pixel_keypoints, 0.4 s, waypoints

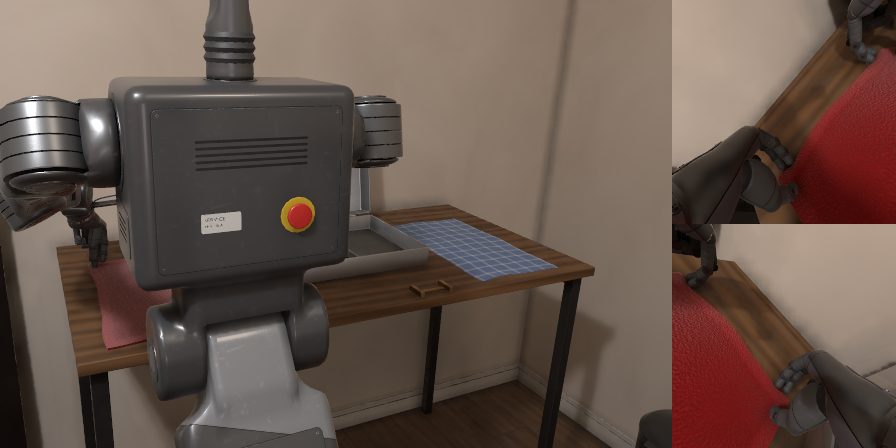R -345 60 1568, -3 96 29, -67 -24 71, 24, tips 15 25 125, 24 64 125, 7 64 125, -10 40 66, -21 39 60. L -575 86 1459, -4 96 29, 14 29 -95, 23, tips 14 -25 124, 23 -63 126, 7 -64 125, -10 -40 66, -21 -39 60. Base. Camera 560, 4 -95 -30

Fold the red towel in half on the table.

R365470501370539503364534499t500500500i500491500m500492500r500500500l500500500 L259483501261558503264550498t501501500i500510499m500508500r500500500l500500500 B500500500
